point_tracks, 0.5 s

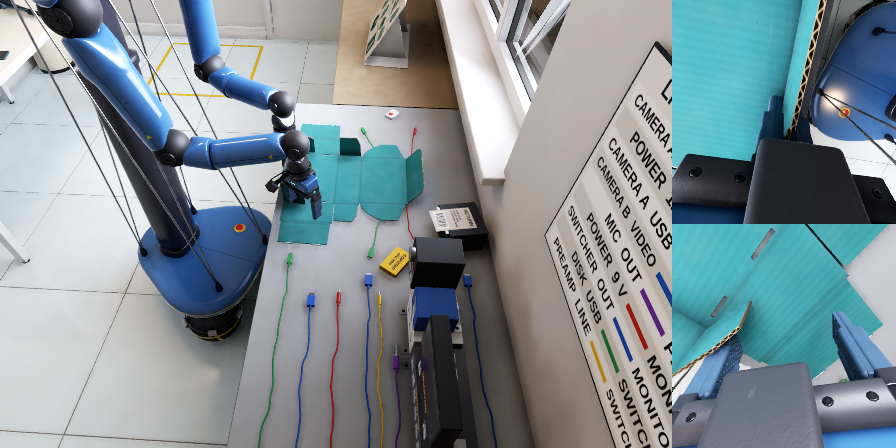R -93 -54 1279, 5 66 75, 74 49 -47, 94. L -152 -176 1427, 4 80 60, -100 -2 9, 7. Base. Camera 1720, 1 -66 -75
0: (298.6, 174.1, 1.189)
1: (289.7, 195.6, 1.306)
2: (317.2, 213.9, 1.252)
10: (284.4, 134.9, 1.355)
11: (284.2, 168.8, 1.428)
12: (292.4, 168.9, 1.426)
base: (0.000, 0.000, 0.000)

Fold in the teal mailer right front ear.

0: (292.4, 166.0, 1.213)
1: (294.5, 183.6, 1.340)
2: (300.1, 210.1, 1.266)
10: (284.6, 136.8, 1.361)
11: (285.0, 170.4, 1.434)
12: (291.1, 170.5, 1.432)
